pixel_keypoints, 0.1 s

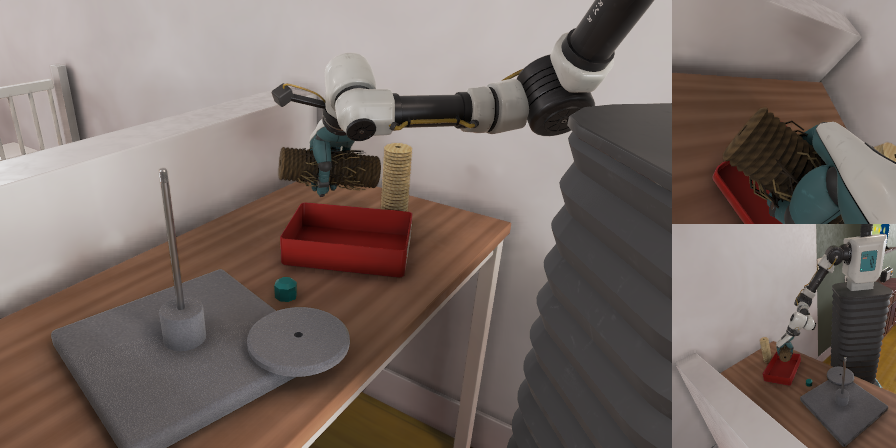R -29 -67 1011, -9 94 33, -19 -34 92, 14, tips 15 27 121, 21 61 123, 3 51 123, -12 56 119, -28 76 109. Base. Camera 536, 1 -90 -44

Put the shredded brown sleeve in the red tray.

R497364532498459548497453534t504535486i499484495m501493497r501495498l500500500 B500500500
